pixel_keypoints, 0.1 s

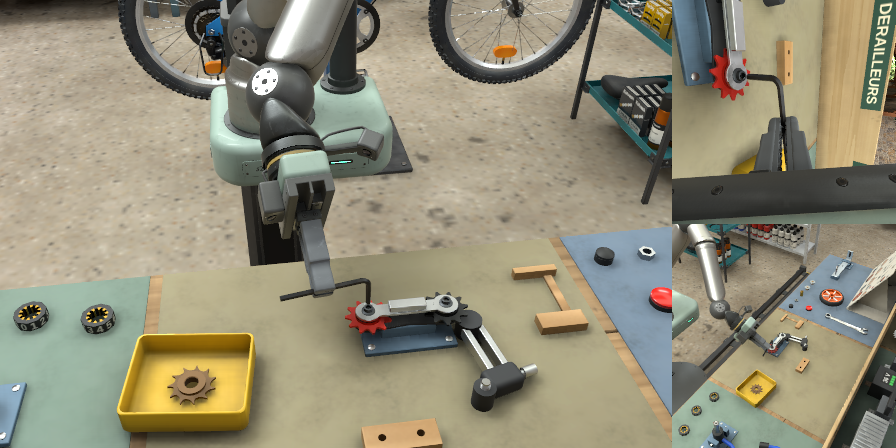R -14 58 672, 22 91 -36, 14 -39 -91, 4. Base. Camera 1426, -1 -79 -62

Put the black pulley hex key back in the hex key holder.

R466427498489590499490581505 B500500500
